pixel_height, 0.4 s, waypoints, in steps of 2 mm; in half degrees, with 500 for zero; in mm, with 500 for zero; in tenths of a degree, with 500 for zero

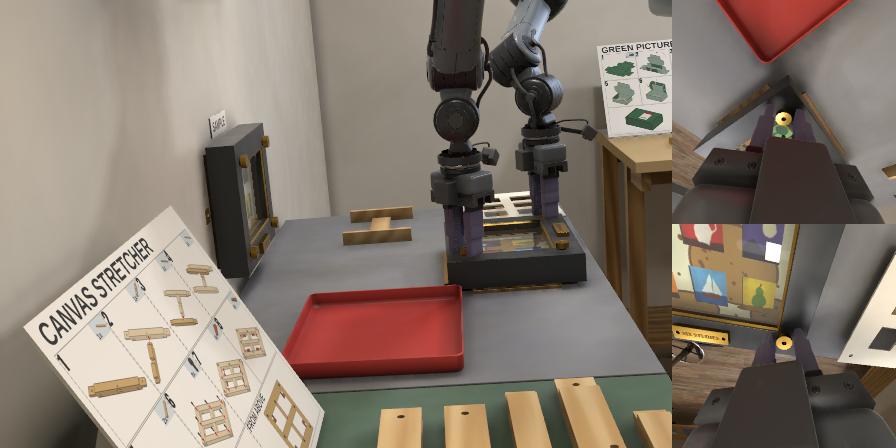R 341 400 1747, 0 100 0, -28 0 96, 29. L 171 400 1539, 0 100 0, -62 0 78, 29. Base. Camera 1349, -2 22 98, 100 10 0

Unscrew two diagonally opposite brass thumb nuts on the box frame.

R544209475500522500471 L465245475500523500471 B500500500
